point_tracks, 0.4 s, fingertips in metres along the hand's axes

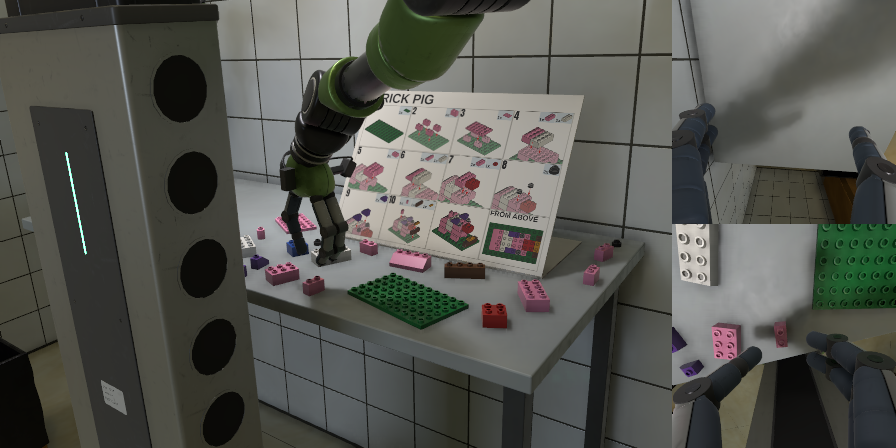R -34 38 940, 6 95 30, 66 19 -73, 44, tips 0 -31 146, 12 30 147, -12 30 147. L -355 -256 1477, 6 95 31, -62 27 -74, 126, tips 0 75 145, 12 -74 147, -12 -74 147. Base. Camera 1138, -6 -95 -31
0: (306.7, 171.1, 0.904)
1: (299.8, 243.4, 0.963)
2: (326.3, 252.5, 0.917)
3 thumb: (0.000, -0.031, 0.146)
4 index: (0.012, 0.030, 0.147)
5 middle: (-0.012, 0.030, 0.147)
10: (180.5, 65.0, 1.440)
11: (162.0, 121.1, 1.424)
12: (210.5, 112.1, 1.531)
13 thumb: (0.000, 0.075, 0.145)
14 index: (0.012, -0.074, 0.147)
15 middle: (-0.012, -0.074, 0.147)
base: (0.000, 0.000, 0.000)

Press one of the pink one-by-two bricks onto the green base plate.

0: (307.4, 198.8, 0.919)
1: (303.8, 269.6, 0.972)
2: (323.1, 277.2, 0.938)
3 thumb: (0.000, -0.022, 0.146)
4 index: (0.012, 0.021, 0.147)
5 middle: (-0.012, 0.021, 0.147)
10: (180.4, 65.0, 1.440)
11: (161.9, 121.1, 1.424)
12: (210.4, 112.1, 1.531)
